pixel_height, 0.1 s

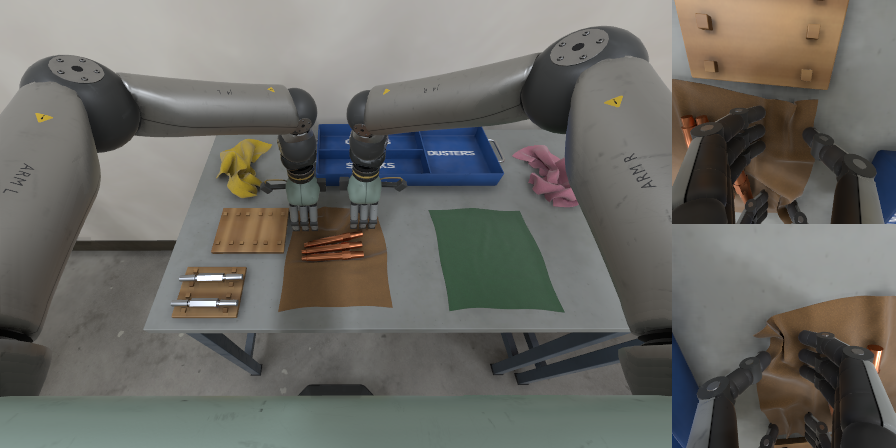R 67 601 454, 1 100 -4, 1 -4 -100, 31, tips 0 -24 144, 23 25 146, 0 24 146, -23 25 146. L -76 602 451, 0 100 -4, -1 4 100, 43, tips 0 31 145, 23 -29 147, 0 -29 147, -23 -29 147. Base. Head 0 54. Camera 624, 0 82 58, 100 0 0

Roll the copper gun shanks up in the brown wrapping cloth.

R360215020500500500503t500497501i500500501m500501500r500500501 L306216019500500500499t500500500i500500500m500500500r500500500 B500500500 E499500
